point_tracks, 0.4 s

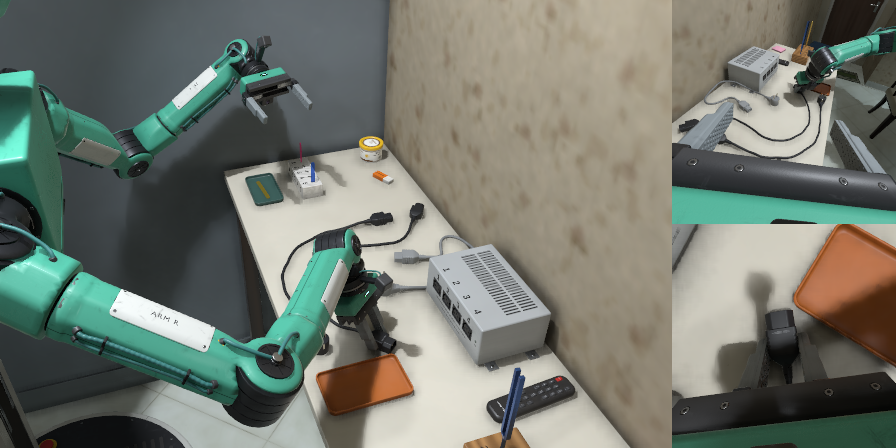R 80 227 1314, 37 85 36, -51 51 -69, 31. L -115 -261 1516, 55 70 -46, -82 34 -46, 110. Camera 975, -1 -81 -59
0: (353.3, 287.2, 1.271)
1: (380.9, 328.4, 1.332)
2: (369.1, 344.6, 1.297)
10: (259.2, 78.5, 1.572)
11: (260.3, 117.1, 1.486)
12: (308.6, 102.4, 1.546)

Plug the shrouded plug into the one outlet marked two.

0: (355.3, 278.7, 1.261)
1: (381.9, 322.1, 1.319)
2: (372.5, 335.1, 1.290)
10: (259.2, 78.5, 1.572)
11: (260.3, 117.1, 1.487)
12: (308.6, 102.3, 1.546)
